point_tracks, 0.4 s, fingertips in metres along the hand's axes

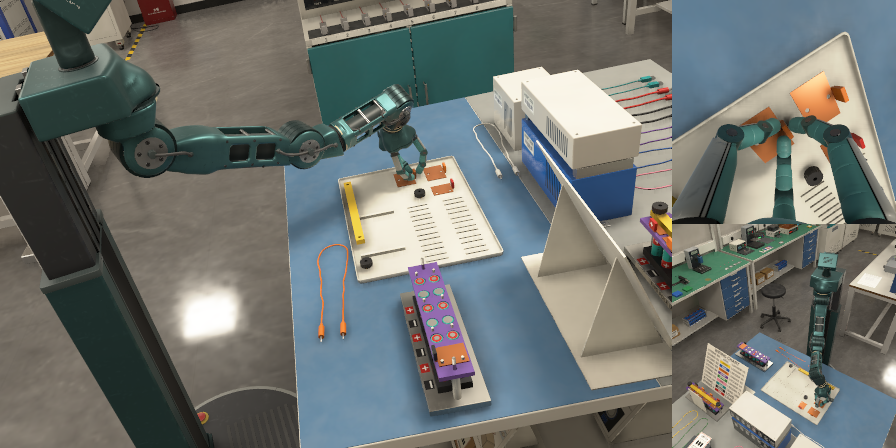R 201 -139 1645, 42 72 55, 53 29 -80, 14, tips 0 -14 152, 14 8 153, -14 8 152. Base. Camera 880, -18 -80 -57
0: (394.3, 133.8, 1.579)
1: (407.2, 168.9, 1.658)
2: (415.3, 171.8, 1.631)
3 thumb: (0.000, -0.014, 0.152)
4 index: (0.014, 0.008, 0.153)
5 middle: (-0.014, 0.008, 0.152)
base: (0.000, 0.000, 0.000)

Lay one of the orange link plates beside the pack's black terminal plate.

0: (394.6, 134.3, 1.579)
1: (409.1, 170.0, 1.653)
2: (413.9, 171.6, 1.637)
3 thumb: (0.000, -0.010, 0.151)
4 index: (0.008, 0.005, 0.151)
5 middle: (-0.008, 0.005, 0.151)
